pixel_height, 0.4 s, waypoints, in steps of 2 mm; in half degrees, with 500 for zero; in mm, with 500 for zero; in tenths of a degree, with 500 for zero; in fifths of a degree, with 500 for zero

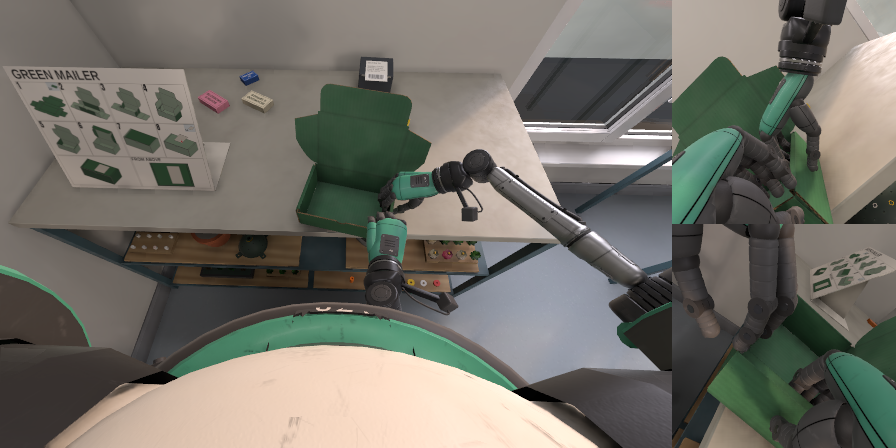R 147 564 338, -19 98 2, -97 -19 12, 3, tips 17 44 121, 19 63 125, 4 61 124, -11 61 120, -27 61 109. L 120 522 248, 6 88 48, -18 48 -86, 16, tips 15 -31 125, 21 -62 126, 4 -62 125, -12 -63 121, -27 -65 109. Base. Head 2 60. Camera 1386, 0 88 47, 100 0 0

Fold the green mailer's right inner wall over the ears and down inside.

R392210411500500500505t500497500i499502500m500502500r500503500l500503500 L384228430500504498507t500503500i500497500m500497500r500497500l500497500 B500500500 E500499
